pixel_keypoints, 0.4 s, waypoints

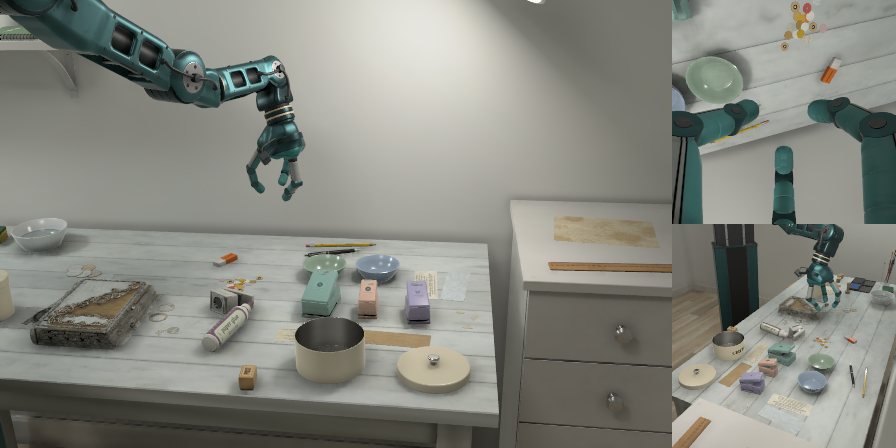R -128 -80 1623, -14 80 58, -65 -52 56, 49, tips 0 -34 152, 28 16 152, -28 16 152. Camera 749, -3 -93 -37

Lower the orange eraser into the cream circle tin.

R423349527434431526404416514t500501500i500500500m500500500
